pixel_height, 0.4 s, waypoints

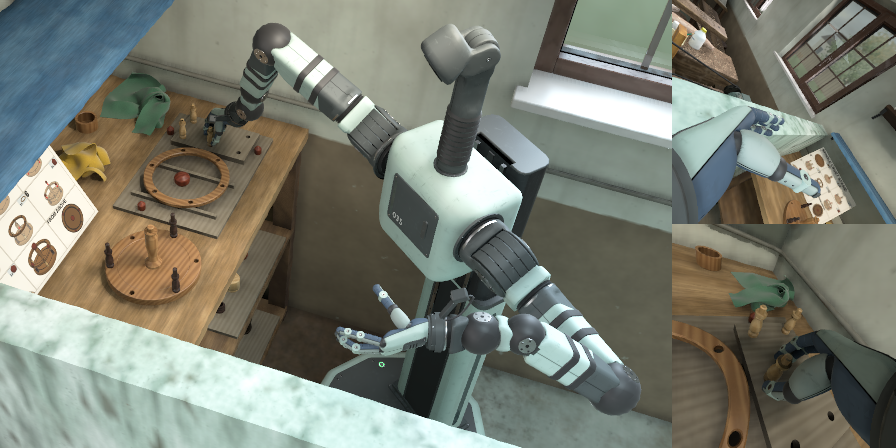R -192 1498 1748, -32 94 -13, -36 0 93, 30, tips 12 18 105, 20 60 105, 5 61 106, -8 34 55. L 144 1107 879, -80 -10 59, 60 -25 76, 81, tips 13 10 103, 18 -89 104, 3 -89 105, -11 -90 102. Base. Camera 1553, 7 72 70, 100 -9 0

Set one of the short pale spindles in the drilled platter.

R210136055500500500501t500500500i500499500r500500499 L359310446 B500500500
